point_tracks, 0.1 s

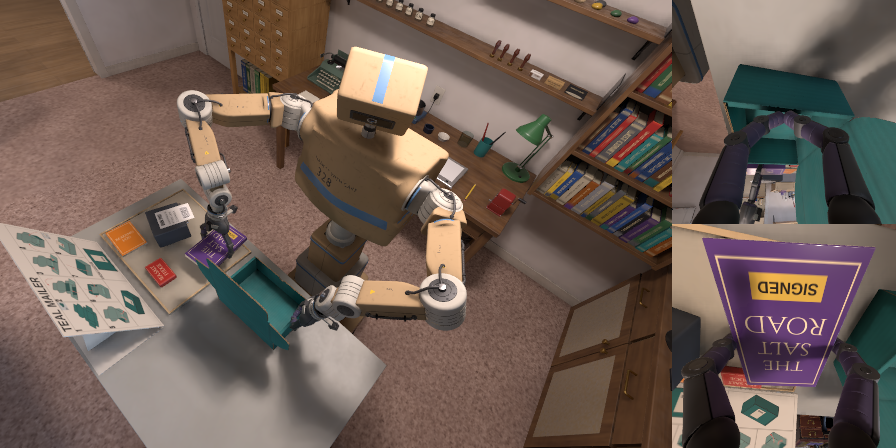R -414 75 1072, -26 71 66, 82 52 -23, 103, tips 0 -60 147, 0 60 147. L -125 282 946, -52 37 77, -40 69 -60, 0, tips 0 7 144, 0 -6 145. Base. Camera 1932, 15 -59 -79
0: (216.2, 219.9, 0.993)
1: (202.9, 235.2, 1.086)
2: (229.0, 254.1, 1.058)
3: (0.000, -0.060, 0.147)
4: (0.000, 0.060, 0.147)
10: (312.3, 309.1, 0.853)
11: (292.7, 317.9, 0.940)
12: (295.8, 312.2, 0.952)
13: (0.000, 0.007, 0.144)
14: (0.000, -0.006, 0.145)
base: (0.000, 0.000, 0.000)

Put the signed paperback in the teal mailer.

0: (222.9, 217.8, 0.970)
1: (209.2, 238.2, 1.052)
2: (237.8, 249.8, 1.043)
3: (0.000, -0.028, 0.146)
4: (0.000, 0.011, 0.141)
10: (311.9, 310.3, 0.863)
11: (293.0, 318.8, 0.951)
12: (296.1, 313.1, 0.963)
13: (0.000, -0.012, 0.134)
14: (0.000, 0.023, 0.128)
